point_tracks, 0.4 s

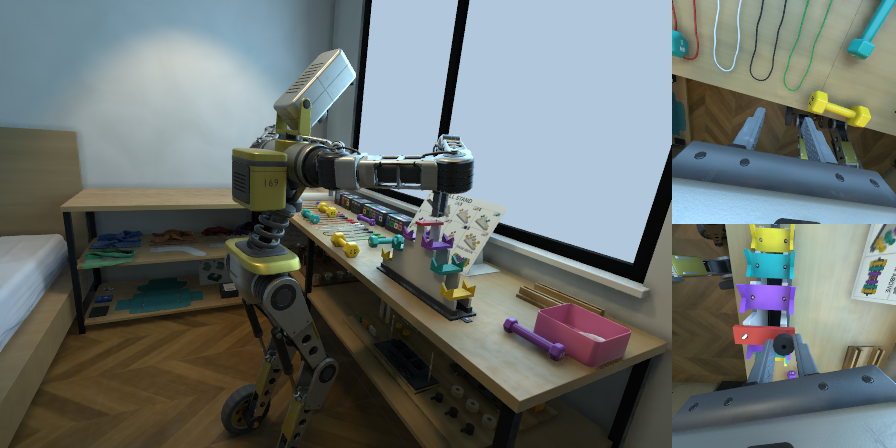R 325 -36 1060, -8 97 25, 76 -11 64, 26. L -9 -133 1523, -7 96 25, 47 26 -84, 52. Base. Camera 471, 8 -96 -25
0: (443.5, 173.9, 1.030)
1: (433.4, 212.4, 1.045)
2: (441.6, 211.1, 1.075)
10: (335.0, 167.5, 1.493)
11: (336.9, 195.4, 1.493)
12: (329.5, 192.5, 1.553)
base: (0.000, 0.000, 0.000)

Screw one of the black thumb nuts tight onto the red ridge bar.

0: (442.9, 176.1, 1.031)
1: (435.1, 214.2, 1.055)
2: (438.7, 213.6, 1.067)
